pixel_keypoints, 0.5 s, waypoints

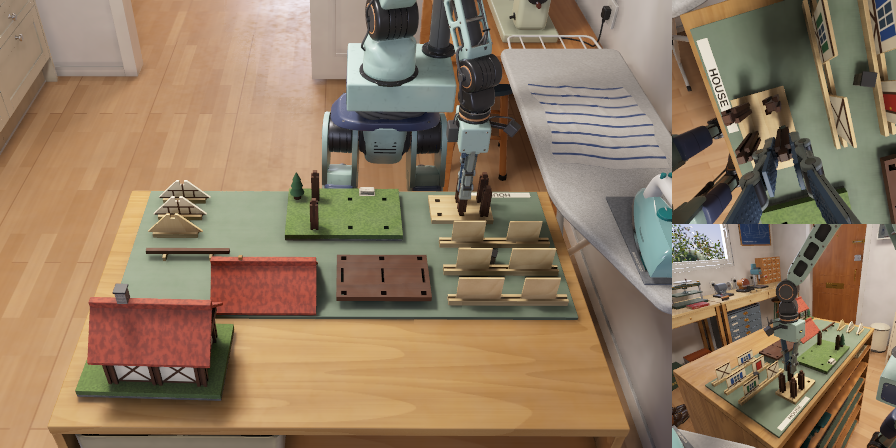R 285 -82 1567, 2 76 65, -1 65 -76, 17. Base. Camera 1069, 0 -75 -66

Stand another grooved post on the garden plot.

R543381471541444471541456474 B500500500
